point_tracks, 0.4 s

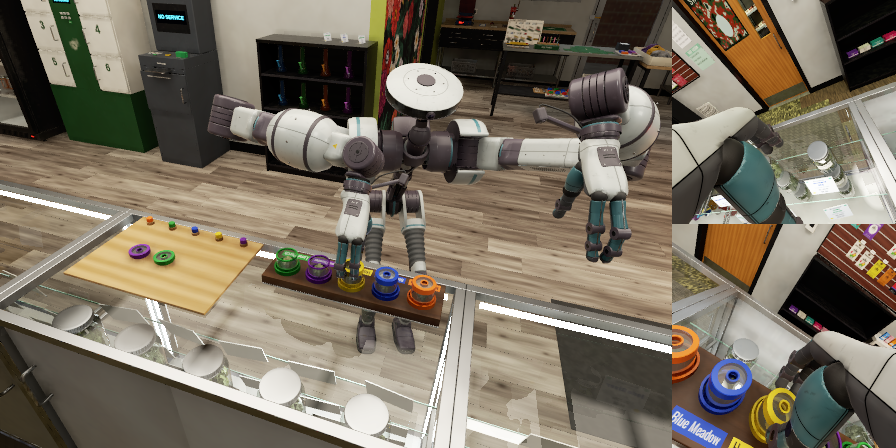R 40 96 944, -3 85 52, -33 49 -81, 47, tips 22 21 153, 34 88 155, 7 89 154. L 459 12 762, -2 84 54, -1 -54 84, 119, tips 21 14 152, 30 -130 154, 6 -130 154. Base. Camera 678, 2 -84 -54
0: (355.0, 220.0, 0.881)
1: (356.1, 255.7, 0.971)
2: (347.8, 271.9, 0.917)
3: (0.022, 0.021, 0.153)
4: (0.034, 0.088, 0.155)
5: (0.007, 0.089, 0.154)
10: (600.6, 171.9, 0.697)
11: (559.3, 210.5, 0.820)
12: (597.3, 251.3, 0.704)
13: (0.021, 0.014, 0.152)
14: (0.030, -0.130, 0.154)
15: (0.006, -0.130, 0.154)
base: (0.000, 0.000, 0.000)

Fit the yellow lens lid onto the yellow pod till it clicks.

0: (354.9, 218.8, 0.880)
1: (356.3, 254.2, 0.972)
2: (347.5, 271.4, 0.914)
3: (0.022, 0.018, 0.153)
4: (0.034, 0.092, 0.155)
5: (0.007, 0.093, 0.155)
10: (600.7, 171.9, 0.697)
11: (559.4, 210.5, 0.820)
12: (597.4, 251.3, 0.703)
